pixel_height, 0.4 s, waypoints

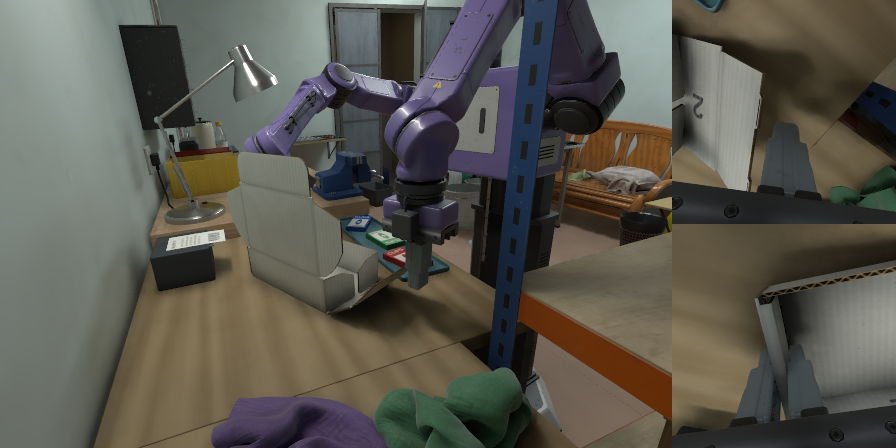R -140 298 718, 1 100 0, 71 -1 -70, 13. L 108 262 475, 0 100 0, 72 0 -70, 0. Base. Camera 340, -2 33 94, 100 6 0

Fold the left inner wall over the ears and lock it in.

R279246038500499501496 L403268085500500500500 B500500500
